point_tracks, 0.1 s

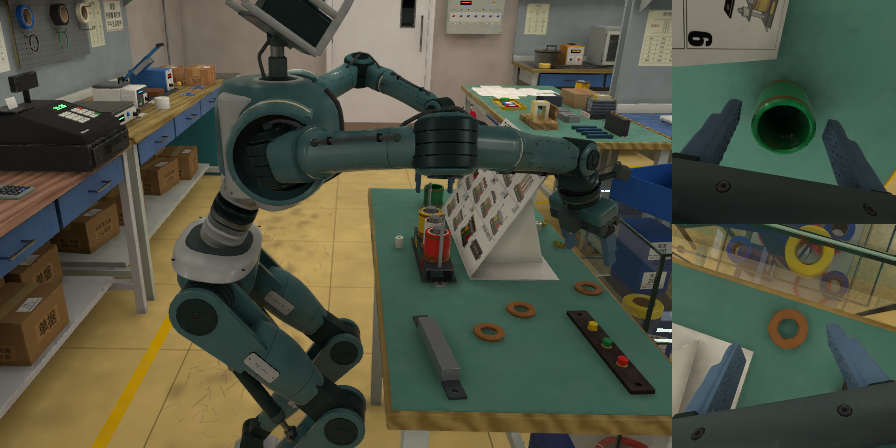R 472 48 1054, 36 77 53, 48 34 -81, 74. L 263 -96 1518, -1 93 38, -100 -2 2, 74. Base. Camera 525, 0 -93 -37
0: (580.1, 198.0, 0.990)
1: (568.0, 239.8, 1.092)
2: (610.5, 258.7, 1.016)
10: (436.5, 143.2, 1.472)
11: (415.4, 186.8, 1.518)
12: (450.6, 187.3, 1.517)
base: (0.000, 0.000, 0.000)

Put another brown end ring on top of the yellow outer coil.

0: (580.0, 198.0, 0.991)
1: (568.0, 239.8, 1.092)
2: (610.5, 258.6, 1.016)
10: (436.5, 143.2, 1.472)
11: (420.5, 186.8, 1.518)
12: (445.6, 187.3, 1.517)
